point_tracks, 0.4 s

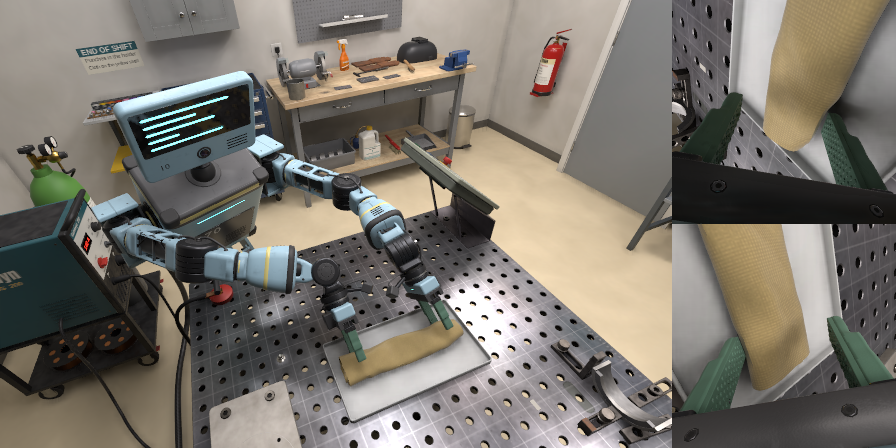R 49 310 817, 37 93 -6, 19 -14 -97, 69. L 267 251 866, 47 88 -3, -20 13 97, 67. Base. Camera 807, -8 -77 -63
0: (336.8, 304.2, 0.823)
1: (350.9, 346.5, 0.860)
2: (360.1, 355.1, 0.773)
10: (416.5, 279.2, 0.869)
11: (430.9, 318.1, 0.908)
12: (447.7, 323.1, 0.824)
base: (0.000, 0.000, 0.000)

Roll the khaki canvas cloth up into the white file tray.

0: (336.2, 302.5, 0.824)
1: (350.2, 344.8, 0.862)
2: (359.6, 353.5, 0.773)
10: (415.9, 277.7, 0.870)
11: (430.3, 316.6, 0.909)
12: (446.9, 321.5, 0.825)
